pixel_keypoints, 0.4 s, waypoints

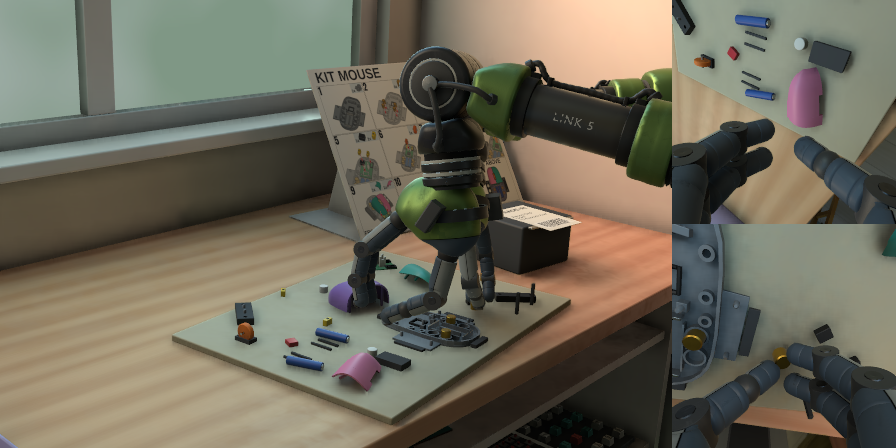R 184 90 1187, 20 92 33, 24 -38 89, 3, tips 0 -12 145, 12 11 148, -12 6 146. L 47 81 971, -51 79 33, 75 60 -28, 14, tips 0 16 146, 12 -15 147, -12 -15 147. Base. Camera 457, 3 -96 -29

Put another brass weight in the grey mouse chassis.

R609436462624577462627568458t500503499i500495498m500500500 L582467503538626491527598515t500500500i500500500m500500500 B500500500
